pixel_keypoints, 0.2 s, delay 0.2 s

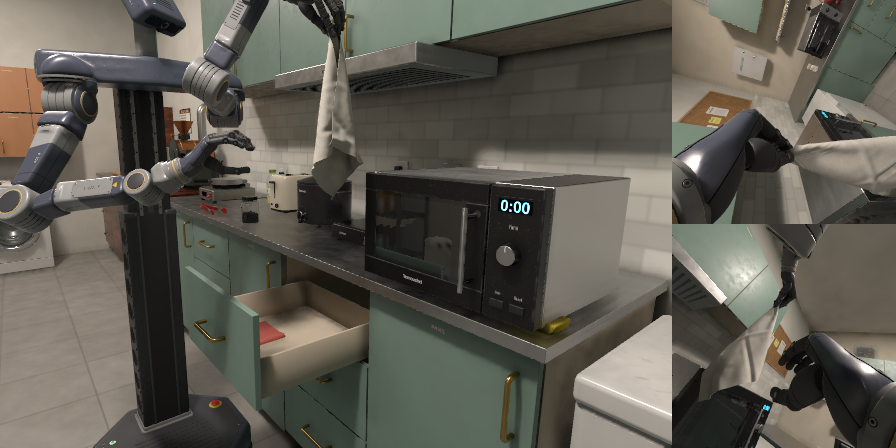R -205 -151 976, 97 20 13, 23 -95 -19, 36, tips 15 21 125, 21 72 125, 4 73 126, -12 73 122, -27 75 109. L -8 -445 986, 56 79 26, -48 6 88, 0, tips 15 -39 126, 20 -51 126, 4 -48 126, -12 -47 122, -28 -49 110. Camera 1271, 0 -98 -19

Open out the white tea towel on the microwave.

R364408543411427495414392526t500500500i500500500m500500500r500500500 L463150520493218504495210495t502475490i499513495m501507496l500500500
